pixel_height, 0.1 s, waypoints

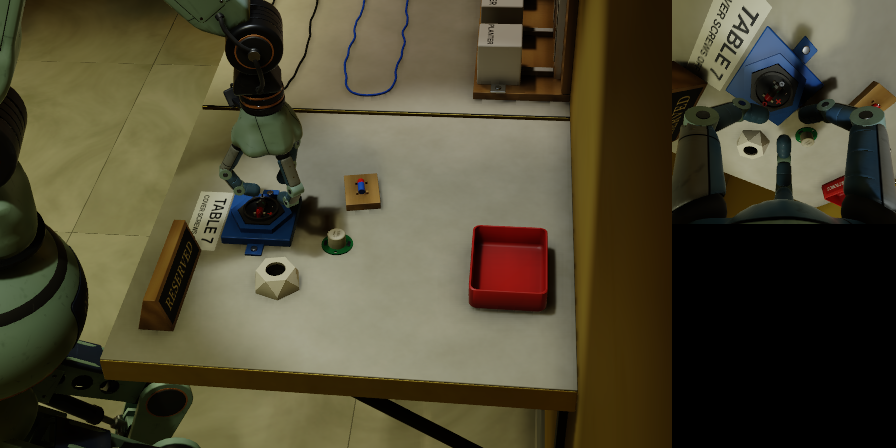R -145 975 1223, 0 100 0, 100 0 7, 36, tips 0 -26 132, 22 13 132, -22 13 132. Base. Camera 1037, -4 65 76, 100 6 0

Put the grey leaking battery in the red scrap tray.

R262188062500519501501t500500500i501500500m500500500 B500500500
